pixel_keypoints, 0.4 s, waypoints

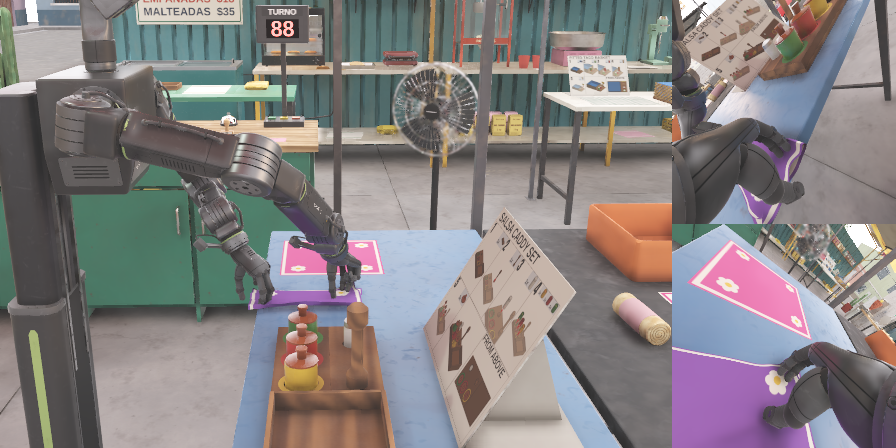R 8 152 1676, -1 96 28, 48 -24 84, 41, tips 13 13 105, 20 66 106, 5 66 105, -8 34 55, -18 33 50. L -188 166 1634, -2 95 31, -88 -17 44, 40, tips 12 -13 104, 20 -66 105, 5 -66 105, -8 -33 55, -18 -32 50. Base. Camera 670, 0 -95 -31

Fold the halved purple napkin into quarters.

R502515498494597495508584499t500500500i500500499m500501501r500500500l501500499 L415525499404596500428605498t500499500i499501500m500499501r500499499l500500499 B500500500
